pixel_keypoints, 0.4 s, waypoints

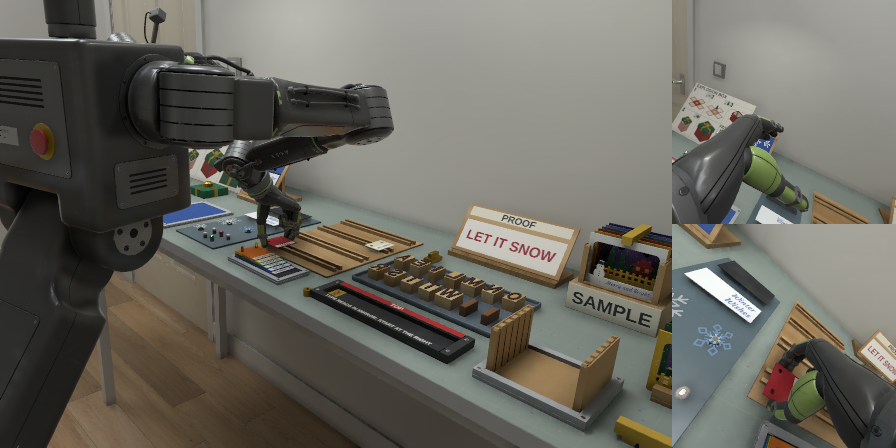R -134 33 1191, -2 96 29, 71 -19 68, 52, tips 15 12 124, 24 80 125, 6 79 125, -9 40 62, -21 39 56. L -264 -330 1220, 84 49 24, -7 53 -84, 96, tips 15 12 123, 21 -106 124, 4 -106 125, -13 -107 122, -28 -104 102. Base. Camera 1229, 4 -95 -30

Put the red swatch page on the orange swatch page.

R440441499431521503451513494t500507499i500496500m500495499r499501496l500501497 L341245500381300500393278500
